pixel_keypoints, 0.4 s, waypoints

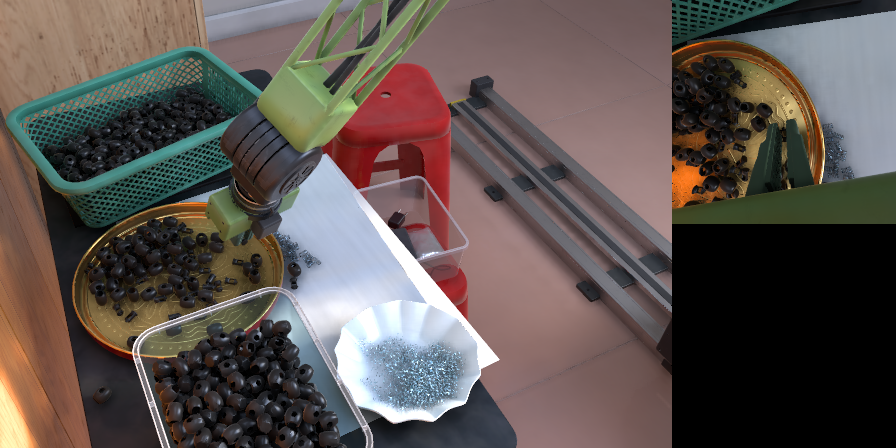R -139 20 1003, -27 43 86, 79 -42 46, 9. Camera 727, 0 -72 -69

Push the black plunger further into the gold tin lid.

R419477511396538510412526510
